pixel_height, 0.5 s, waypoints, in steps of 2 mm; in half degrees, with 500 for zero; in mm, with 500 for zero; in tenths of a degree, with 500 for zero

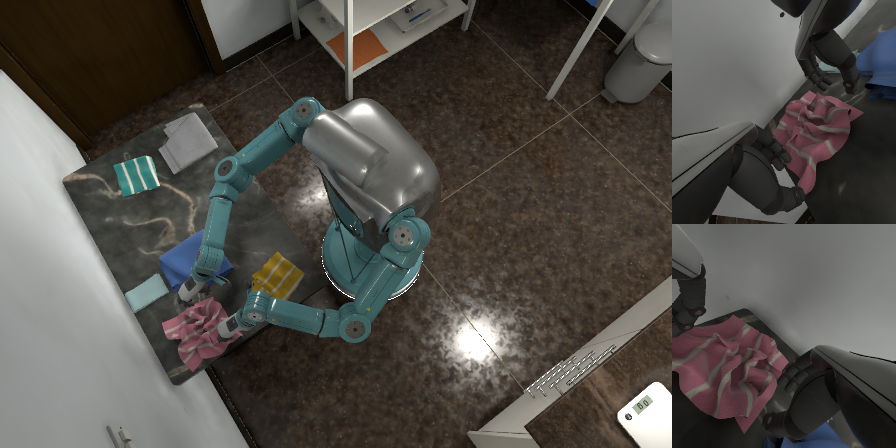R -491 1591 379, 0 100 -1, -84 0 -54, 41, tips 15 19 125, 21 75 126, 4 75 125. L -362 1590 272, 0 100 0, 90 0 45, 36, tips 15 -21 124, 21 -73 125, 4 -72 126. Base. Camera 2409, -3 93 37, 100 3 0

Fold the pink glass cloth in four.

R202300383499510500499t500500500i500500500m500500501 L238332382500497500501t500500500i500500500m500500500 B500500500
